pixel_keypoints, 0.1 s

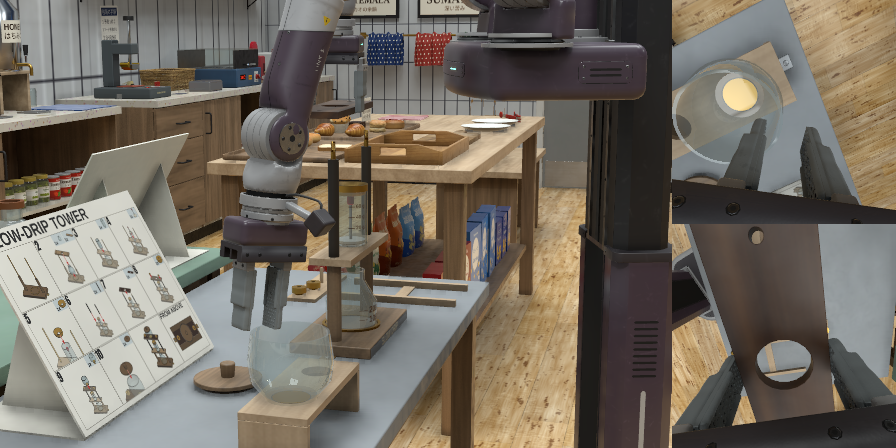R -1 -213 1903, 0 98 19, -96 -5 26, 79. L -96 115 1300, -10 99 10, -79 -2 -62, 34. Base. Camera 527, -1 -98 -18

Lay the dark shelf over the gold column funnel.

R502208472528312472479311471 L430494500 B500500500
